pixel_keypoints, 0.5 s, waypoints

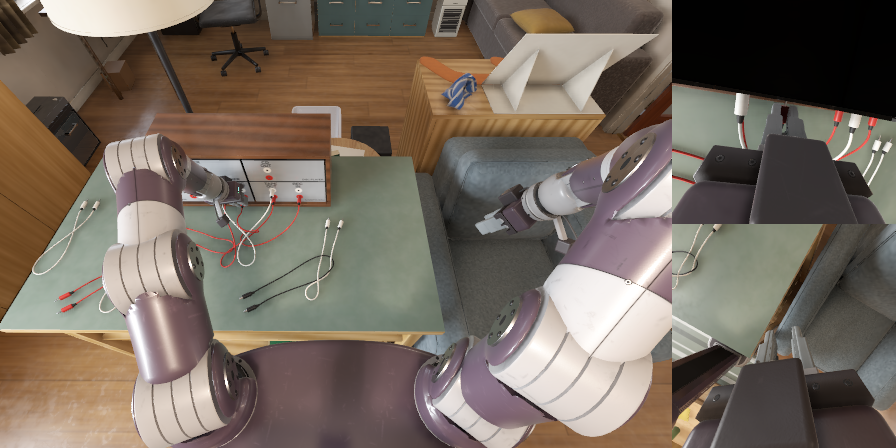R 338 -1 670, -24 28 93, 77 -53 36, 24. L -291 -70 931, 20 15 97, 98 -12 -18, 11. Base. Head 0 55. Camera 785, 0 -56 -83

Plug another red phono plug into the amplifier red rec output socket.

R696471501644506500656490500 L383448503408462504402464502
